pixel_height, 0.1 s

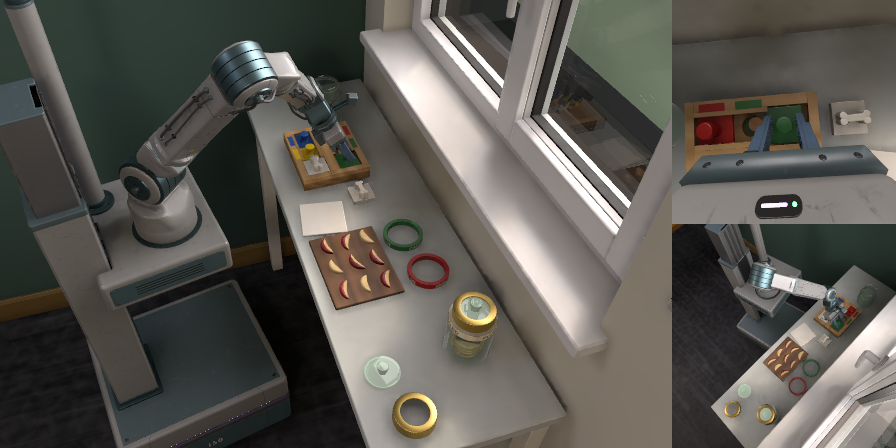R 24 1021 1272, 45 88 14, 30 0 -95, 33. Base. Camera 1079, 0 71 70, 100 1 0

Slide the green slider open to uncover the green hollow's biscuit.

R345147072500500500500
